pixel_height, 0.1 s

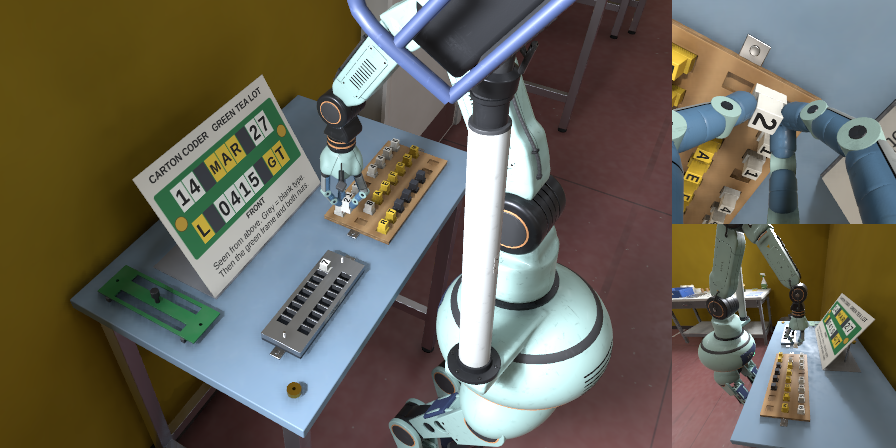R 10 960 1039, 1 100 0, -86 0 51, 12, tips 0 -28 147, 8 2 147, -5 2 147. Base. Camera 1049, 0 71 71, 100 0 0

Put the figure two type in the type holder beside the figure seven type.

R333212089499500500488t500512497i497500499m506495495
